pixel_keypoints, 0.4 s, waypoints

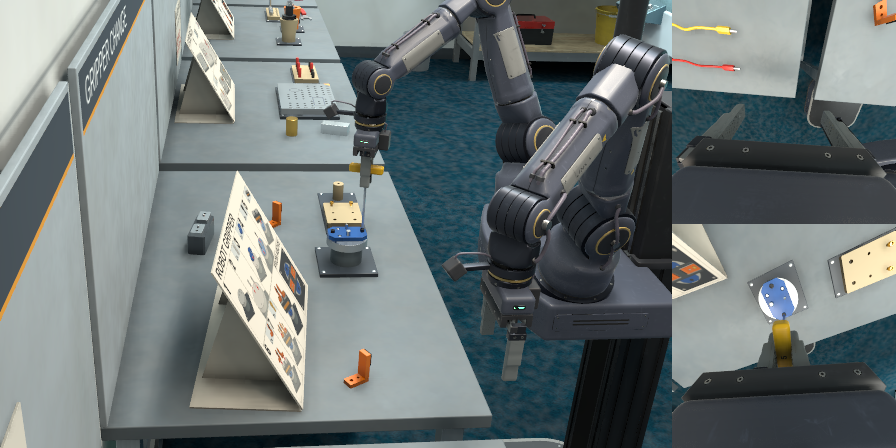R 65 -96 1848, -5 90 44, 21 -42 88, 17. L 244 188 1281, -5 90 44, -11 -44 89, 110. Base. Camera 921, 5 -90 -43

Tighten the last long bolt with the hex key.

R532354500532435505525430495 L670581500648649500672722500 B500500500
